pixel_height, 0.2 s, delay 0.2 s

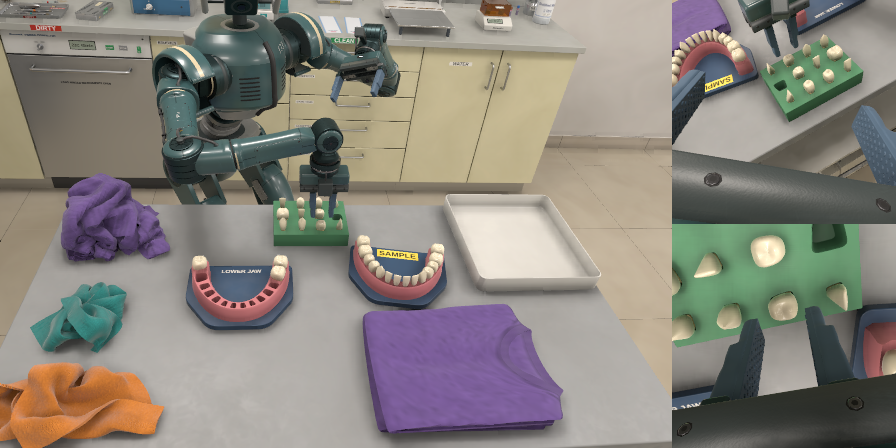R 27 778 1020, 1 100 1, 100 -1 9, 32. L 92 594 1288, -24 44 -86, -81 39 43, 110. Base. Camera 870, 5 62 78, 100 -8 0

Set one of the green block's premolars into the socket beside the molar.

R320219065500499501500 L353093275 B500500500
